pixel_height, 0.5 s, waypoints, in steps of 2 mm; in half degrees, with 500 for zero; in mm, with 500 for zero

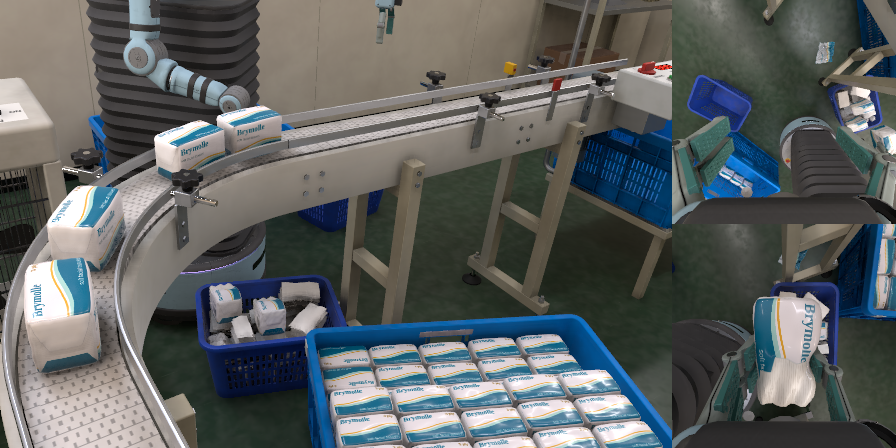R -155 733 1446, 25 97 6, 23 0 -97, 57. L 166 434 1849, 0 100 0, -19 0 -98, 120. Camera 1304, 3 50 86, 100 -7 0

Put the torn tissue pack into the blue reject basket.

R258197262500500500499 L380053411
